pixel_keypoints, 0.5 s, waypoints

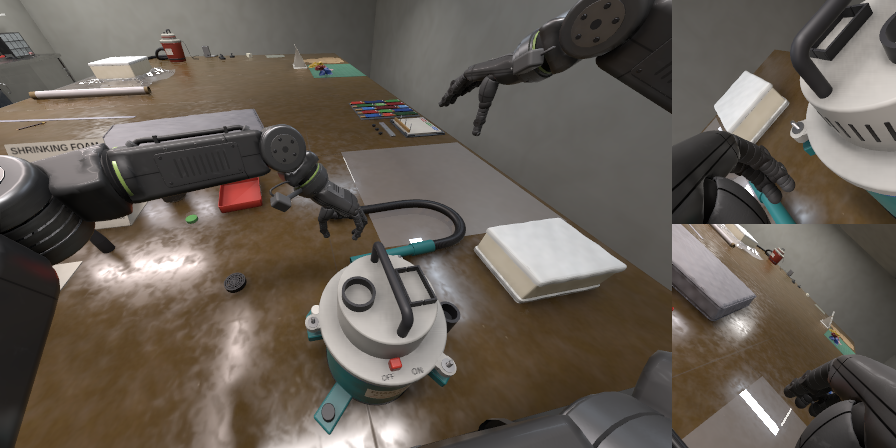R 244 -214 440, -10 54 83, -38 -80 47, 81, tips 13 -10 103, 18 89 104, 3 90 105, -11 90 102, -24 88 86. L 10 19 459, 0 73 69, -100 0 0, 44, tips 13 -11 105, 20 -68 105, 5 -68 105, -9 -34 56, -18 -33 50. Base. Head -11 43. Camera 568, 0 -73 -68

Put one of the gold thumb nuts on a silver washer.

R667225500t500500500m500500500r500500500 L426437597425511562449501596t500496500i500504500m500504500r500500500l500500500 B500500500
